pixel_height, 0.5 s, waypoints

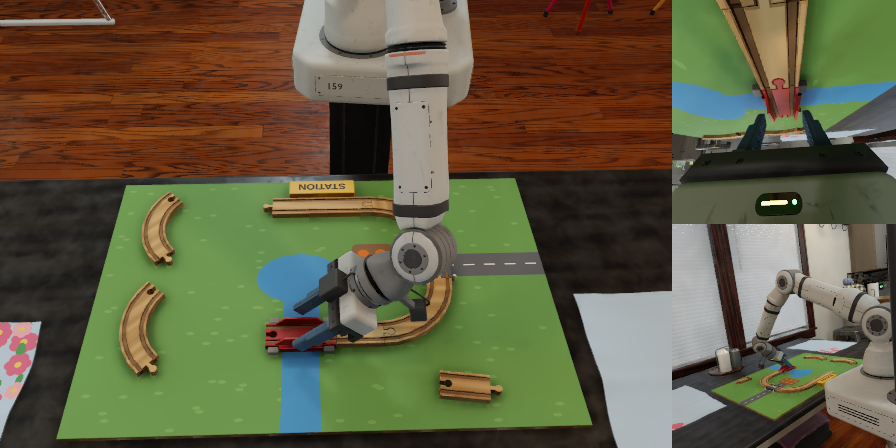R -46 785 526, -71 70 -2, 3 0 -100, 52. Camera 828, 0 74 68, 100 0 0

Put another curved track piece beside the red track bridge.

R276311073500476500508
